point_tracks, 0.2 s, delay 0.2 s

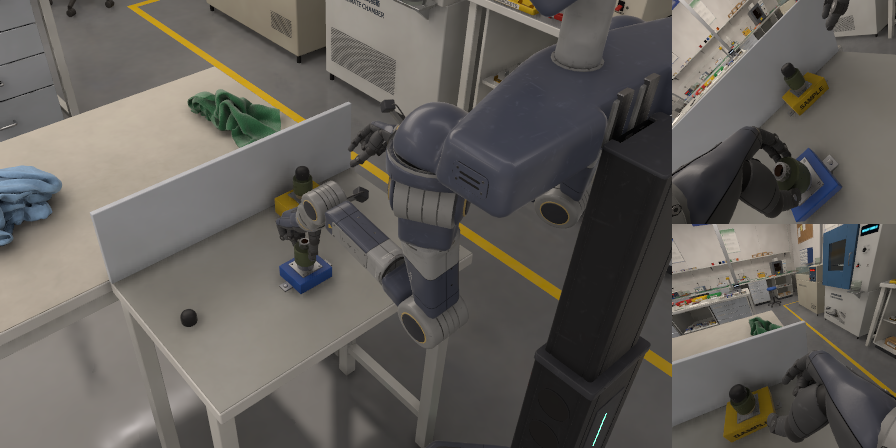R 42 -164 1663, -72 56 41, -6 -64 76, 29, tips 15 16 124, 15 77 125, 7 44 74, -10 40 66, -22 39 59. L -68 51 1543, -1 77 64, 52 55 -65, 40, tips 16 -18 125, 24 -72 125, 6 -72 125, -10 -42 56, -22 -42 51. Base. Camera 1119, 0 -76 -64
0: (391.0, 121.6, 1.613)
1: (353.7, 159.2, 1.644)
2: (352.0, 147.4, 1.681)
3: (0.015, 0.016, 0.124)
4: (0.015, 0.077, 0.125)
5: (0.007, 0.044, 0.074)
6: (-0.010, 0.040, 0.066)
7: (-0.022, 0.039, 0.059)
10: (302.4, 203.1, 1.466)
11: (310.4, 254.2, 1.524)
12: (297.1, 238.5, 1.563)
13: (0.016, -0.018, 0.125)
14: (0.024, -0.072, 0.125)
15: (0.006, -0.072, 0.125)
16: (-0.010, -0.042, 0.056)
17: (-0.022, -0.042, 0.051)
base: (0.000, 0.000, 0.000)

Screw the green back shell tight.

0: (391.0, 121.5, 1.613)
1: (353.7, 159.2, 1.644)
2: (352.0, 147.3, 1.682)
7: (-0.021, 0.039, 0.059)
10: (301.9, 203.8, 1.466)
11: (301.0, 253.6, 1.526)
12: (306.5, 240.2, 1.559)
13: (0.016, -0.042, 0.119)
14: (0.023, -0.061, 0.123)
15: (0.006, -0.061, 0.121)
16: (-0.010, -0.041, 0.057)
17: (-0.022, -0.042, 0.050)
